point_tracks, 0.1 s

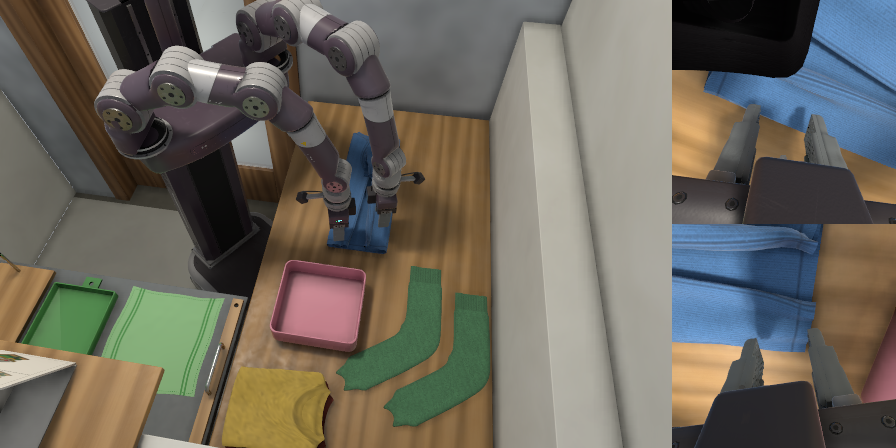R 5 13 1317, 2 56 83, 10 82 -56, 42. L 126 -23 1333, 1 56 83, -9 -83 56, 42. Base. Camera 1957, -1 -56 -83
0: (336.2, 201.1, 1.218)
1: (335.7, 218.4, 1.335)
2: (338.0, 237.4, 1.300)
10: (384.5, 187.2, 1.233)
11: (379.6, 205.2, 1.350)
12: (382.8, 223.8, 1.316)
base: (0.000, 0.000, 0.000)

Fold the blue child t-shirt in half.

0: (334.3, 201.2, 1.222)
1: (335.5, 217.9, 1.339)
2: (335.3, 237.9, 1.303)
10: (384.1, 195.6, 1.226)
11: (380.4, 212.9, 1.343)
12: (381.2, 232.7, 1.307)
